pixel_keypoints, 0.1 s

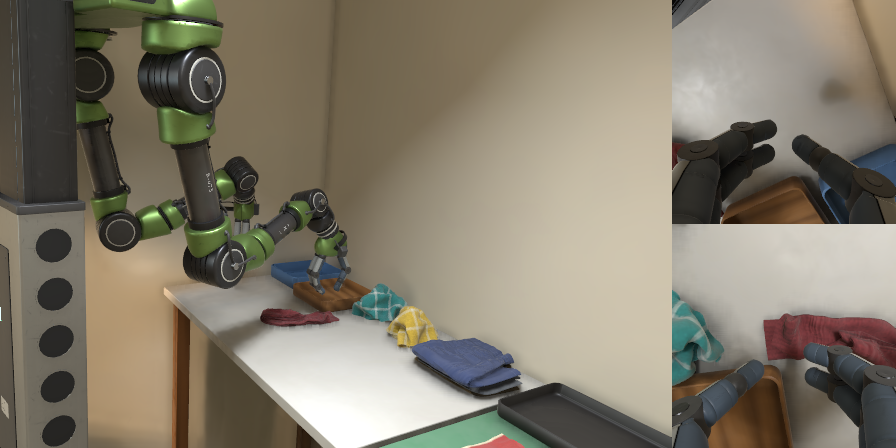R -20 166 1602, -6 98 20, -87 5 -50, 33, tips 0 -25 145, 12 25 147, -12 25 146. L -269 70 1745, -7 98 20, 4 -20 98, 13, tips 0 16 145, 12 -15 147, -12 -14 147. Base. Camera 1376, 6 -98 -20

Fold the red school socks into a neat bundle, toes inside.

R495533502499597501485599503t500500500i500500501m500500500 L408474500408531502406538498t500500500i500500500m500500500 B500500500
